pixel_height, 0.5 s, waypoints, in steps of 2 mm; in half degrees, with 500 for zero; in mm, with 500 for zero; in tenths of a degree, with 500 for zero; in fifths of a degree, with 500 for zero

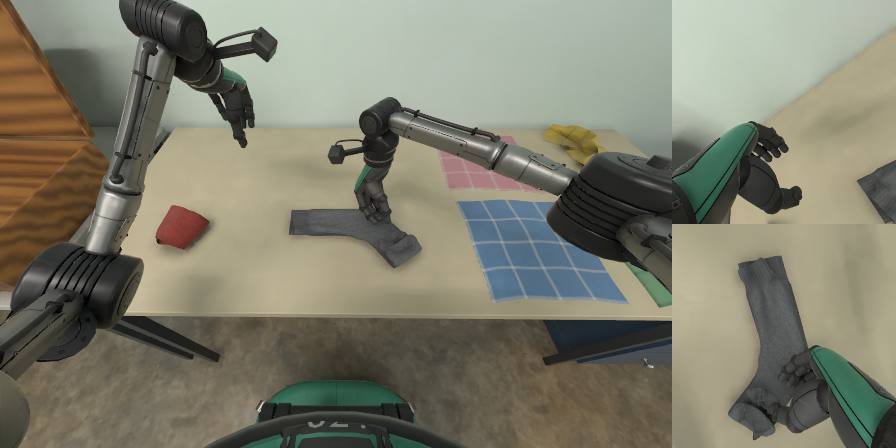R 102 446 359, 41 72 -56, -43 69 58, 30, tips 15 25 124, 21 69 125, 4 70 125, -13 70 122, -28 71 110. L -181 279 449, 0 100 0, 6 0 -100, 51, tips 15 -14 124, 21 -79 125, 4 -80 125, -12 -80 121, -27 -82 109. Base. Head 0 45. Camera 1284, 0 79 61, 100 0 0

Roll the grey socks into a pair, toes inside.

R390213440555500540518t500491500i500509500m500508500r500509500l500509500 L244130503t500500500i500500500m500499500l500500500 B500500500
